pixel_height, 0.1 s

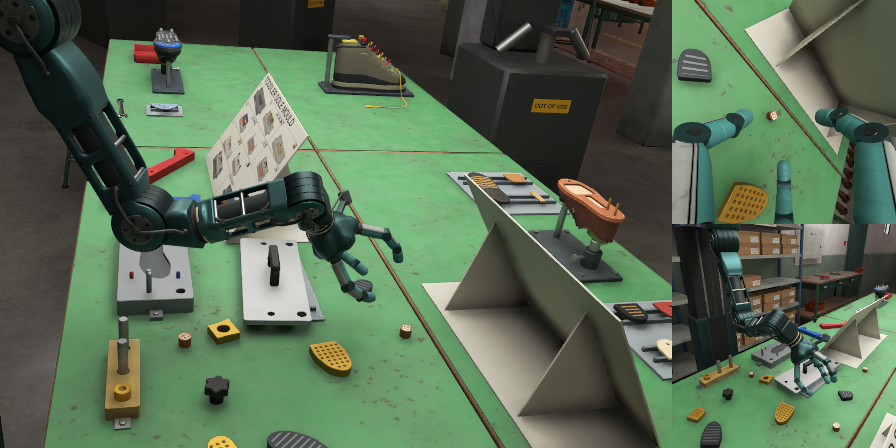R 143 617 1069, 75 65 10, 42 -36 -84, 83, tips 0 -49 152, 43 25 152, -43 25 152. Base. Camera 746, 5 44 90, 99 -11 0

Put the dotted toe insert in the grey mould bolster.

R368281117500504517499t500500500i500500501m500500501 B500500500
